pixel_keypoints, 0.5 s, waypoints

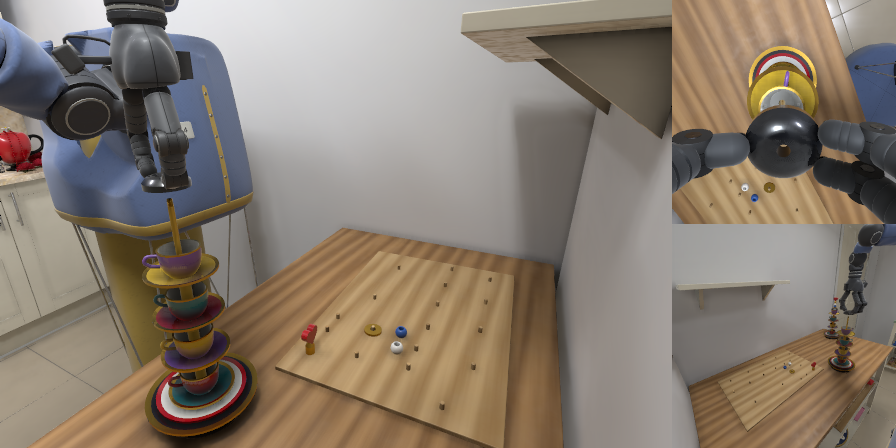R -217 -55 467, 1 94 35, -56 -28 78, 47, tips 0 -36 159, 15 33 160, -15 33 160. Base. Camera 475, -1 -94 -35

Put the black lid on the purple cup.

R316317520339468531331455505t500508497i500494498m500494498 B500500500
